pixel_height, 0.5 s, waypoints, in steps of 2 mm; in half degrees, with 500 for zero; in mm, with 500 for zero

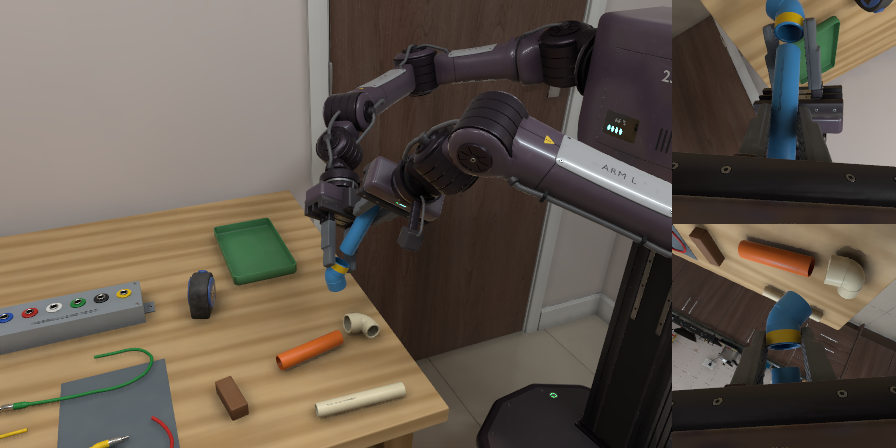R 4 480 753, -1 60 -80, 78 50 37, 31. L 50 396 762, -41 66 63, -87 -49 -5, 24. Camera 1407, 0 48 88, 100 0 0

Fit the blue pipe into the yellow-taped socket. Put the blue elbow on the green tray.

R338260464500500500469 L366217501500500500476
